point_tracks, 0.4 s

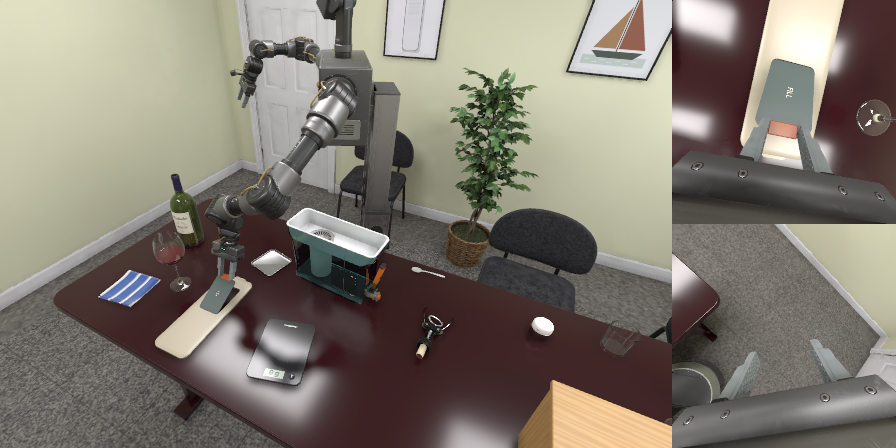R -510 -661 1853, -46 68 57, -43 -73 52, 70. L -404 185 1263, -16 94 29, -91 -26 34, 40. Base. Camera 1722, 2 -82 -57
0: (247.6, 80.2, 1.784)
1: (243.0, 105.2, 1.829)
2: (238.2, 96.1, 1.877)
10: (227.6, 243.0, 1.229)
11: (218.9, 270.7, 1.274)
12: (231.9, 275.7, 1.253)
base: (0.000, 0.000, 0.000)

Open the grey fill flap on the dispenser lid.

10: (215.7, 237.9, 1.163)
11: (207.3, 267.5, 1.207)
12: (220.3, 272.5, 1.187)
